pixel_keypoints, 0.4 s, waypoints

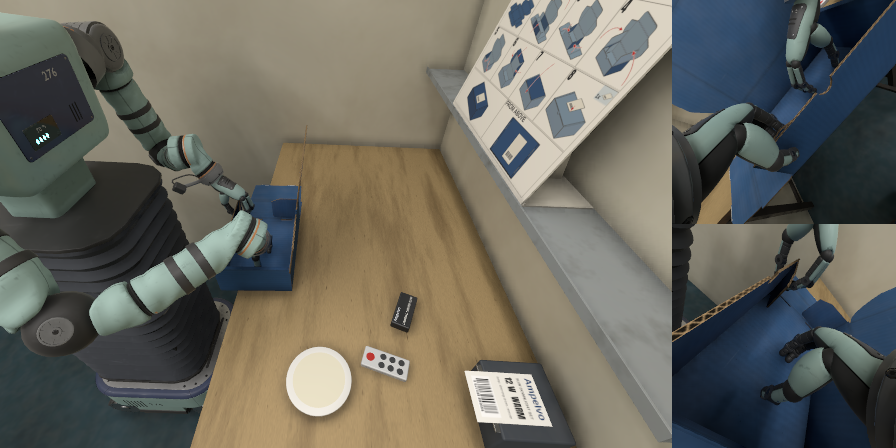R -185 87 761, -4 75 66, 7 -66 75, 49, tips 12 9 105, 18 71 105, 4 69 105. L -264 -25 821, -4 73 68, -99 -9 4, 12, tips 13 -29 103, 17 -55 105, 3 -51 103. Base. Camera 1405, 3 -73 -68

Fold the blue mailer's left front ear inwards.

R421501511424568509430542503t500500500i499492500m500506502 L393412470392469473411471473t499512501i501486500m500488501 B500500500
